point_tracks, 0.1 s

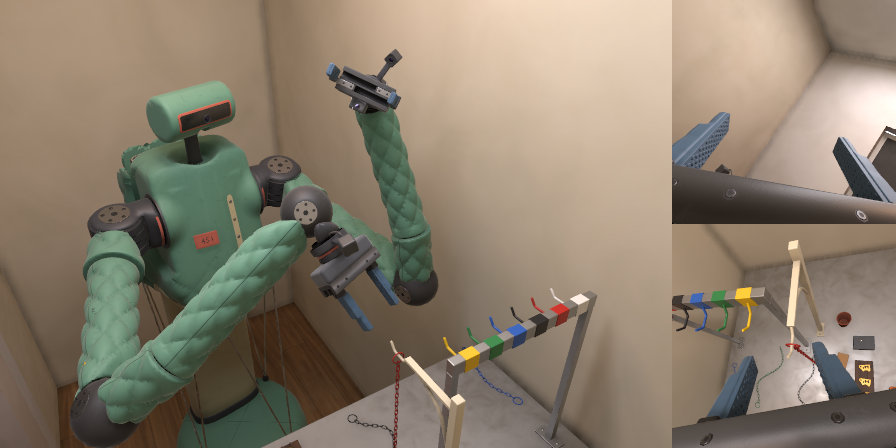R 72 148 828, 58 81 7, -68 54 -50, 59. L 46 -250 870, -14 16 -98, -90 -44 6, 110. Camera 1028, -4 -86 -50
0: (336.3, 253.1, 0.819)
1: (392.0, 295.8, 0.848)
2: (362.3, 324.8, 0.808)
10: (366.2, 90.2, 0.988)
11: (328.2, 67.8, 0.874)
12: (393.6, 98.7, 0.867)

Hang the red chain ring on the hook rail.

0: (348.8, 255.6, 0.819)
1: (398.1, 303.6, 0.849)
2: (366.0, 328.4, 0.818)
10: (365.4, 89.9, 0.988)
11: (327.3, 67.5, 0.874)
12: (392.7, 98.4, 0.867)
